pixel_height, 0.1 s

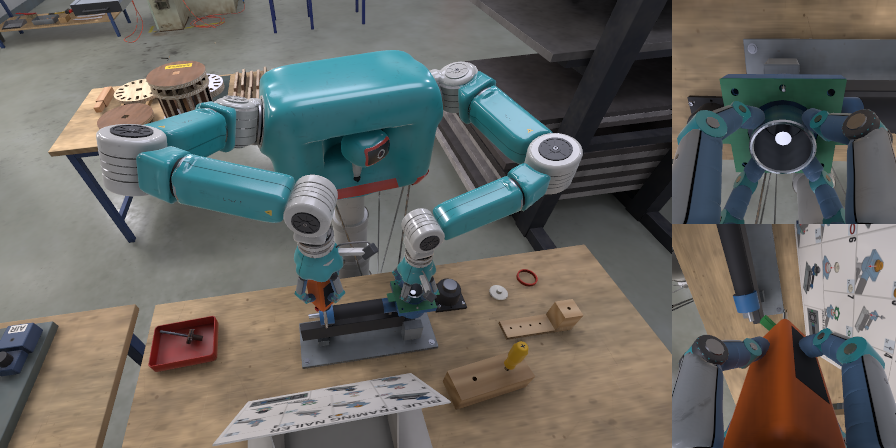R -55 576 377, -1 100 0, -71 -1 -70, 35, tips 0 -24 122, 24 0 122, 0 25 122, -24 0 122. L 151 762 485, 2 100 -1, -60 0 -80, 43, tips 0 28 123, 29 0 123, 0 -29 122, -27 0 123. Base. Camera 962, -4 73 68, 100 5 0

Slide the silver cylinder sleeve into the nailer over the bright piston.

R321286387500500500485t500532479i457496466m501458467r542496467 L412289199500500500486t500497499i494500498m500505499r505500499 B500500500
